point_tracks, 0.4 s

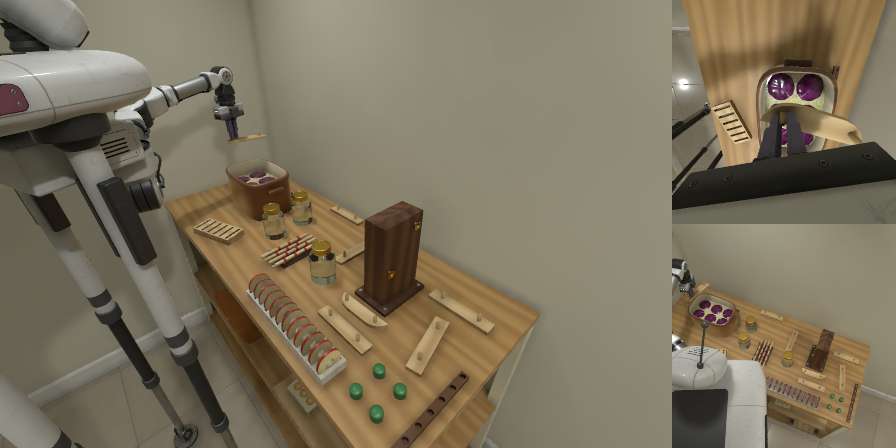R -423 -366 1292, 4 85 52, 57 -44 69, 9. Base. Camera 1456, -4 -85 -53
0: (226.4, 103.9, 1.230)
1: (230.0, 135.3, 1.283)
2: (235.6, 133.6, 1.302)
base: (0.000, 0.000, 0.000)

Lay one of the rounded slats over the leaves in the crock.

0: (224.1, 124.6, 1.278)
1: (229.0, 153.8, 1.332)
2: (231.9, 152.3, 1.348)
